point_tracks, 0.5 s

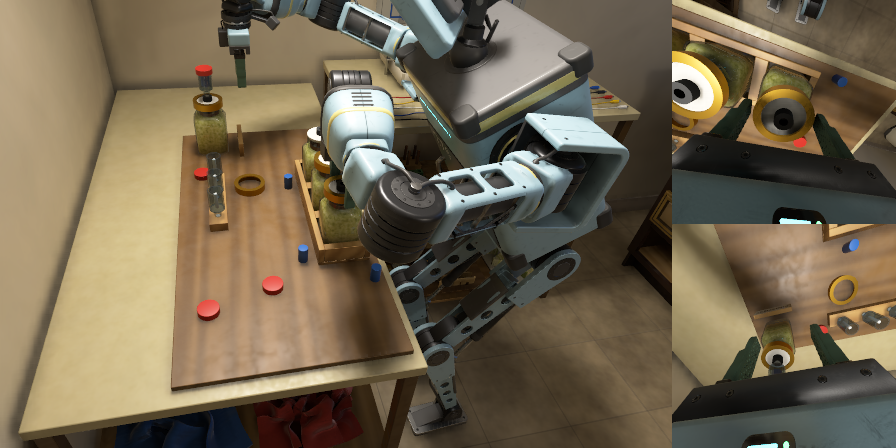R -236 -368 1202, -6 77 64, 21 63 -75, 70. L 12 -72 977, -5 77 63, 30 62 -73, 86. Base. Camera 735, 5 -77 -64
0: (236.3, 25.0, 1.126)
1: (238.7, 67.6, 1.236)
2: (241.0, 82.3, 1.169)
10: (345.1, 134.5, 0.901)
11: (349.4, 202.7, 0.939)
12: (333.3, 173.1, 1.016)
base: (0.000, 0.000, 0.000)

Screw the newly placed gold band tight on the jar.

0: (236.3, 24.6, 1.125)
1: (238.6, 67.3, 1.235)
2: (241.0, 82.0, 1.168)
10: (345.7, 134.0, 0.900)
11: (367.0, 191.3, 0.970)
12: (315.8, 182.2, 0.983)
